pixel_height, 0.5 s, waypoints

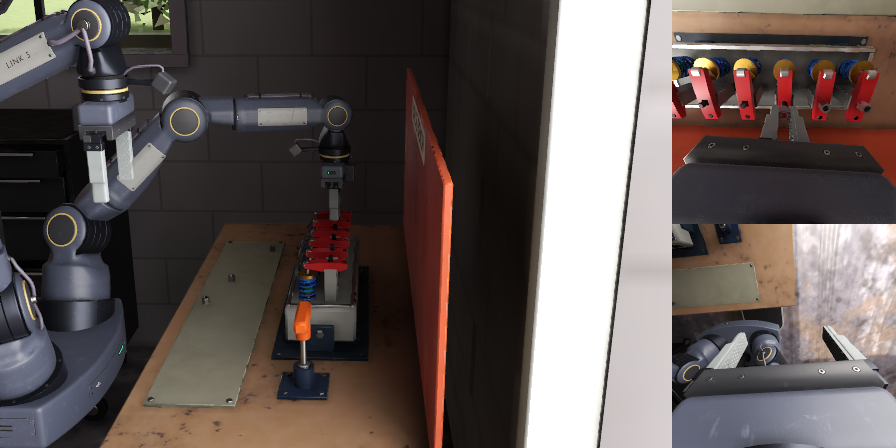R -322 301 1105, 0 100 0, -4 0 -100, 110. L -5 529 1671, 0 100 0, 11 0 99, 14. Base. Camera 738, 0 32 95, 100 1 0

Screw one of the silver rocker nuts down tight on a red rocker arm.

R113181437500500500500 L334216199500501500486 B500500500
